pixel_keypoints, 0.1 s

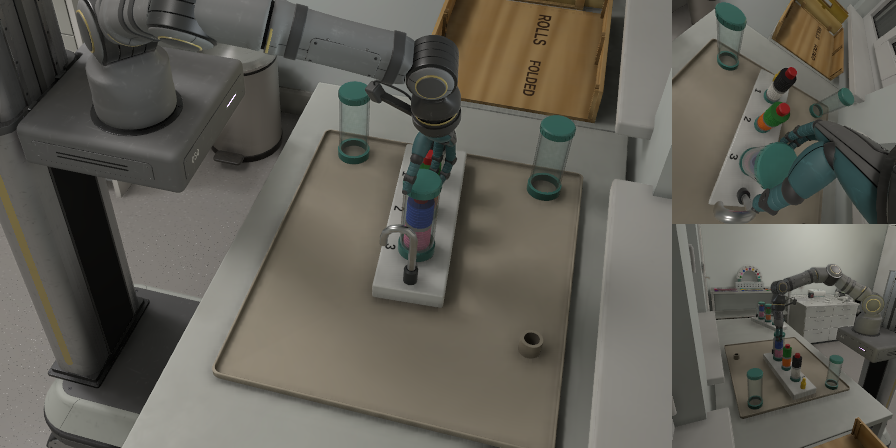R 127 -61 1187, -25 86 44, 60 -21 77, 70, tips 13 -2 104, 20 80 106, 5 80 105. Base. Camera 969, 0 -71 -70

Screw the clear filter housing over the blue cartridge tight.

R591314507586450496584422504t500500500i500501500m500500500 B500500500
